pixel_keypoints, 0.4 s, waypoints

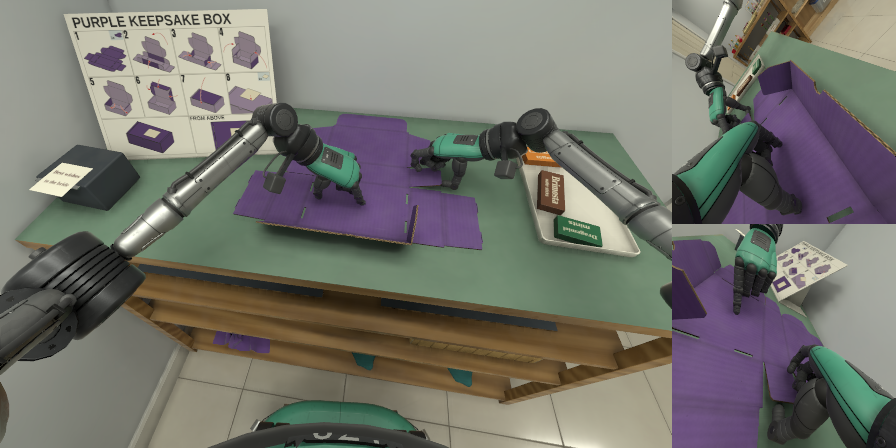R 215 -104 664, -18 51 84, -84 -53 14, 32, tips 16 15 108, 16 80 109, 6 43 75, -9 40 66, -21 39 60. L 10 -52 616, 4 45 89, -99 -12 10, 56, tips 8 2 124, 11 -93 127, 6 -45 63, -10 -43 56, -22 -41 51. Base. Head 3 47. Camera 470, -1 -61 -79

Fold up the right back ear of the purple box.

R615354465591423474574406469t501500500m500500500r500501500l500500500 L501423538487470527514476532t506487502i504510501m500500500r500500500l500500500 B500500500 E501500
